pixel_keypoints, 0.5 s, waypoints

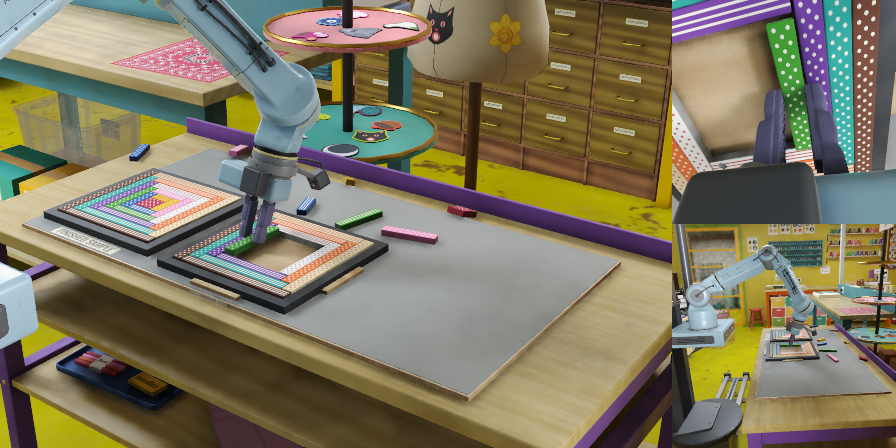R -111 13 1425, -23 95 21, -79 -31 53, 15. Base. Camera 1352, -1 -91 -41

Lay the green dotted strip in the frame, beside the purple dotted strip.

R437391499425517503414510497 B500500500
